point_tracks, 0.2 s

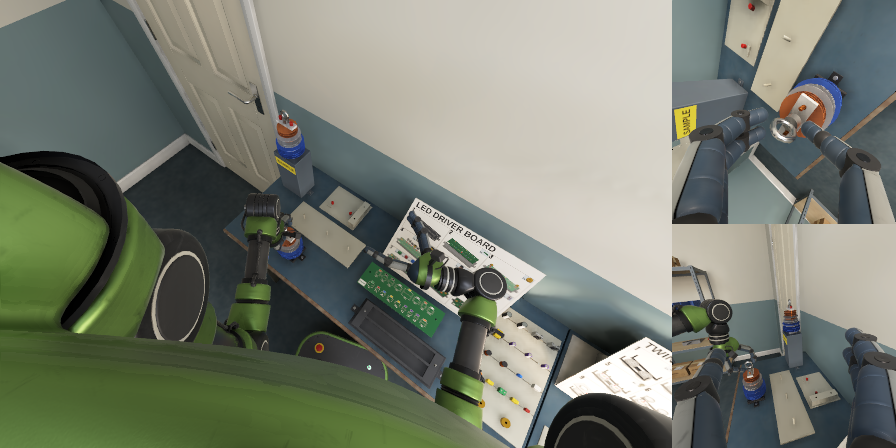R 140 26 693, -62 -69 36, 78 -55 29, 126, tips 0 -75 146, 12 74 147, -12 74 147. L -172 21 934, 12 -3 99, -21 98 6, 37, tips 0 28 145, 12 -26 147, -12 -27 147. Camera 1025, 0 -46 -89
0: (427.0, 269.7, 0.650)
1: (369.3, 250.4, 0.673)
2: (411.8, 217.3, 0.714)
3: (0.000, -0.075, 0.146)
4: (0.012, 0.074, 0.147)
5: (-0.012, 0.074, 0.147)
10: (271.4, 231.5, 0.815)
11: (282.1, 237.6, 0.936)
12: (285.4, 221.0, 0.933)
13: (0.000, 0.028, 0.145)
14: (0.012, -0.026, 0.147)
15: (-0.012, -0.027, 0.147)

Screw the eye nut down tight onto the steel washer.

0: (426.9, 269.7, 0.650)
1: (369.3, 250.4, 0.672)
2: (411.8, 217.3, 0.714)
10: (270.4, 229.2, 0.802)
11: (281.4, 235.6, 0.922)
12: (284.7, 218.9, 0.919)
13: (0.000, 0.027, 0.145)
14: (0.012, -0.026, 0.146)
15: (-0.012, -0.026, 0.147)
